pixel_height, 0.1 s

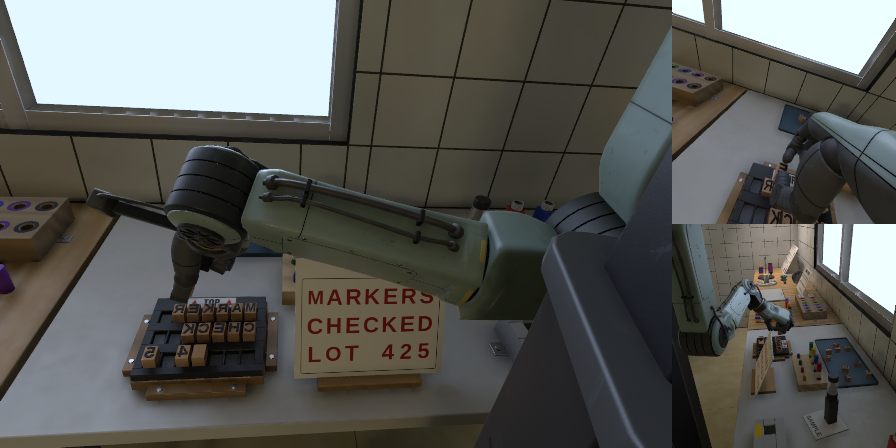R -177 390 435, -32 95 0, 4 1 100, 7, tips 22 38 129, 24 73 131, 8 54 76, -13 52 68. Base. Camera 470, 4 54 84, 100 -8 0

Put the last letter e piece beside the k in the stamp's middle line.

R174307070498497500493t501508497i501492496m500499501r500500500 B500500500
